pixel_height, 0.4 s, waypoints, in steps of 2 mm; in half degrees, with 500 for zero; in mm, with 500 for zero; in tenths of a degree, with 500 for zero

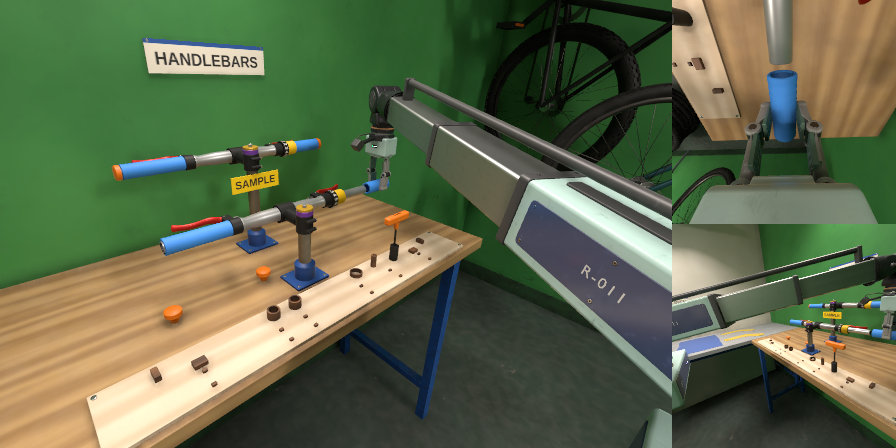R 130 296 936, 0 100 0, -68 0 73, 30. Base. Camera 1242, 1 42 91, 100 -3 0

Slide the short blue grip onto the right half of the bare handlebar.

R373183473500500501499 B500500500
